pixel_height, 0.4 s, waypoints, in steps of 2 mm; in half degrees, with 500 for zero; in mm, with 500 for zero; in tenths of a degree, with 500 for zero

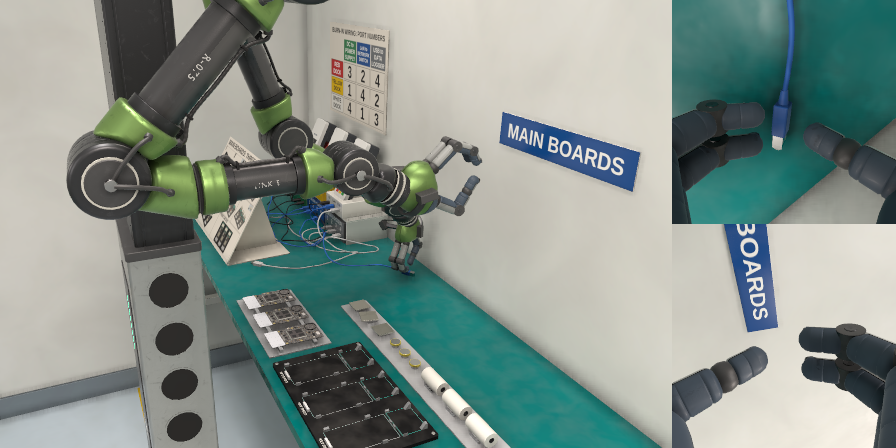R 237 295 972, 92 -19 35, -18 -98 -7, 21, tips 0 -20 129, 12 18 131, -12 19 131. L 194 737 1492, 0 100 0, 57 0 82, 26, tips 0 22 129, 12 -21 131, -12 -21 131. Base. Camera 1557, 0 38 93, 100 0 0

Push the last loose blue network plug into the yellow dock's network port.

R477167631500500500501t500499500i500500500m500500500 L405273400500500500494t500496499i500503499m500504499 B500500500
